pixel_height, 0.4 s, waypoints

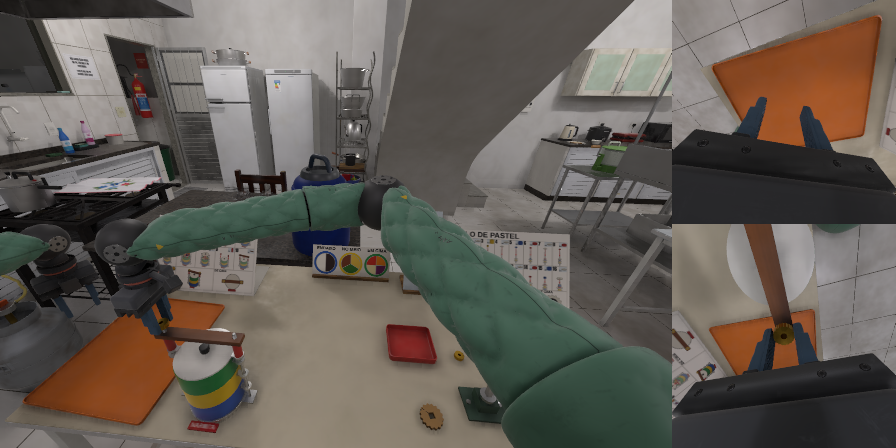R -388 456 403, 0 100 -1, -10 -1 -100, 27. L -702 531 524, 0 100 -1, 59 0 81, 48. Base. Camera 713, 0 46 89, 100 -1 0

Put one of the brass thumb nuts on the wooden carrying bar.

R160322254500501500473 L082306182 B500500500
